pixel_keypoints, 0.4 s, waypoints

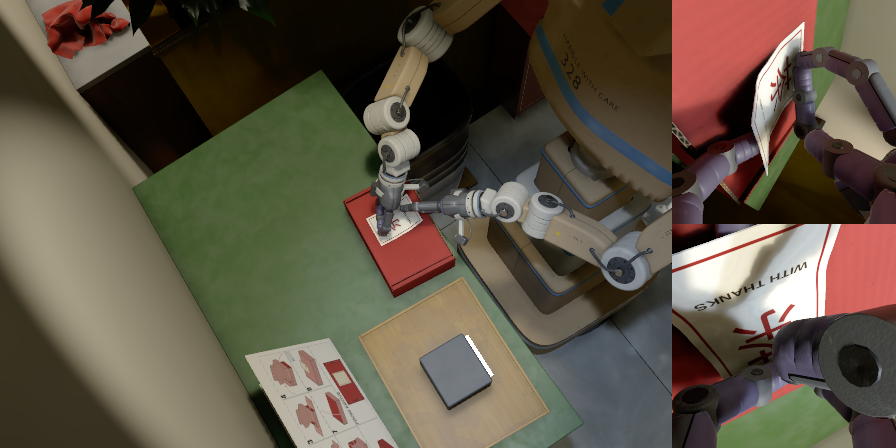R 102 7 1705, -12 70 70, 13 72 -69, 0, tips 0 -1 141, 0 10 146. L 171 -34 1681, -81 5 58, -58 -4 -81, 28, tips 0 22 146, 0 -23 147. Base. Camera 2549, -14 -33 -93

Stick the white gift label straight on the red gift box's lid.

R553448505543499505545508506t500496503i500490497 L631471497t500500500i500500500 B500500500
